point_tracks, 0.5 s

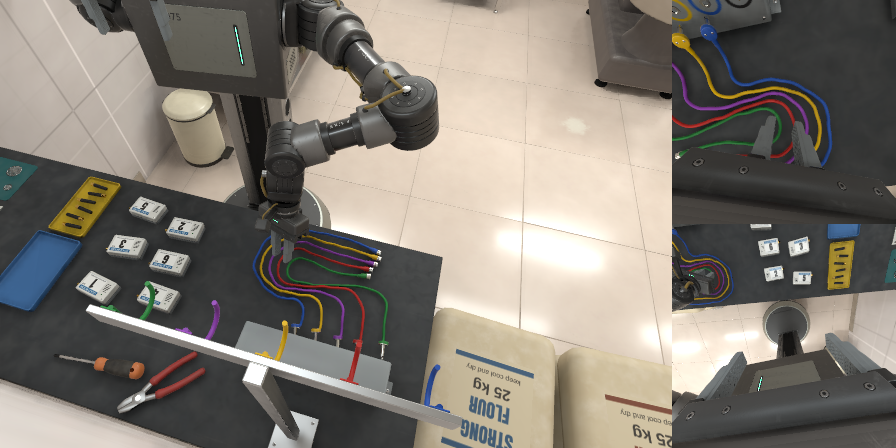R -367 -355 723, -2 55 83, -99 -13 6, 110. L -126 69 931, -11 80 58, -79 -43 44, 24. Base. Camera 879, 2 -55 -83
0: (102.2, -45.8, 0.623)
1: (167.7, 31.2, 0.719)
2: (99.2, 24.4, 0.728)
10: (282.9, 210.2, 0.861)
11: (274.1, 248.1, 0.941)
12: (287.9, 256.9, 0.921)
base: (0.000, 0.000, 0.000)

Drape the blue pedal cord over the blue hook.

0: (102.4, -45.6, 0.624)
1: (167.9, 31.3, 0.719)
2: (99.4, 24.6, 0.728)
10: (270.7, 191.8, 0.887)
11: (270.3, 218.5, 0.993)
12: (280.5, 229.8, 0.973)
